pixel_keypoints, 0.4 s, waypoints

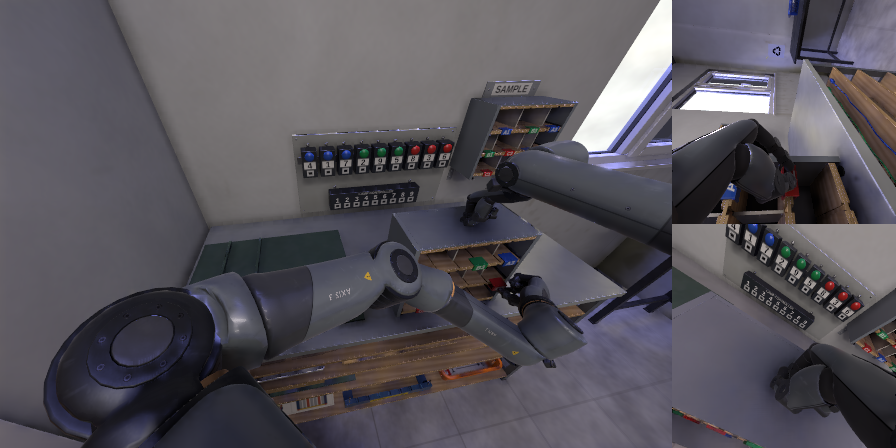R 355 13 581, -3 88 48, -6 -48 88, 0, tips 37 65 99, 25 45 63, 6 40 65, -13 37 59. L 476 182 626, -15 5 99, -90 41 -15, 0, tips 18 -36 124, 24 -55 124, 6 -44 75, -13 -40 67. Base. Head 37 38. Camera 644, 0 -79 -61

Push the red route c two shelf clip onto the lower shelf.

R646454536635521524631515524t500484516i500499500m500500500r500500501 L703599550657586541663581541t499499500i500498501m500501499r500500500
